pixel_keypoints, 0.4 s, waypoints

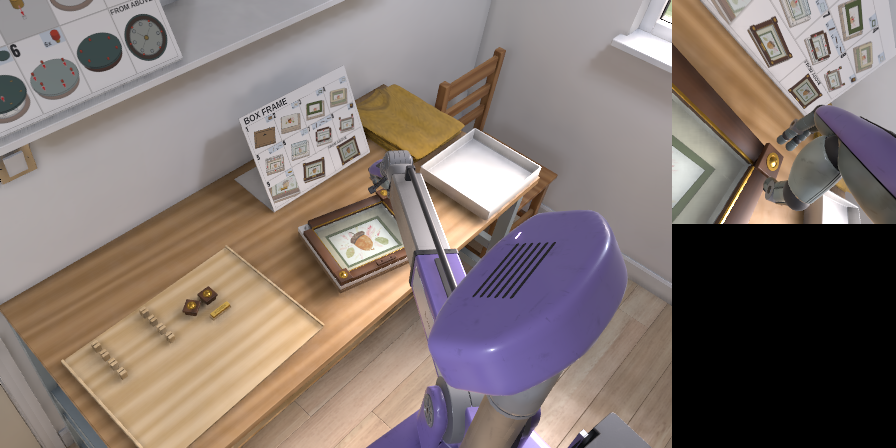R 143 -105 1901, 25 57 78, -51 -61 61, 46, tips 15 17 122, 24 78 123, 7 78 123, -8 31 78, -18 32 70. Base. Camera 1390, 6 -68 -73

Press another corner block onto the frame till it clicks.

R553408495557462494545441493t500500500i500501500m500500500r500500500l500500500 B500500500
